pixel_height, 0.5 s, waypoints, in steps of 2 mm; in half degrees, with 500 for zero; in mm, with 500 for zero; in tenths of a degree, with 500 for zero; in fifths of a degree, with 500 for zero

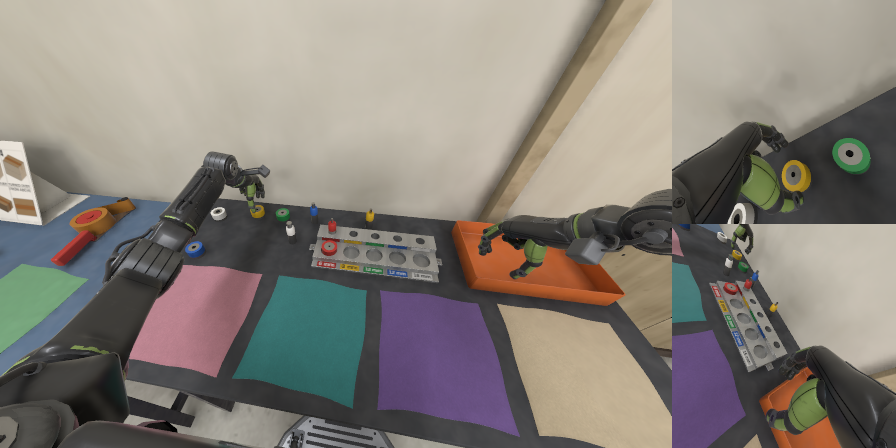R 345 379 287, 0 100 0, -41 0 91, 52, tips 15 13 125, 24 80 126, 6 81 126, -10 40 66, -21 39 59. L -278 487 625, 1 100 -1, -1 -1 -100, 66, tips 15 -6 124, 24 -87 125, 6 -88 125, -10 -40 66, -21 -39 60. Base. Head 9 43. Camera 1397, 0 69 72, 100 0 0

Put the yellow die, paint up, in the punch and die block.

R500259509t500499500i500500500m500500500r500500500l499500500 L255207445t500500500i500500500m500500500r500500500l500500500 B500500500
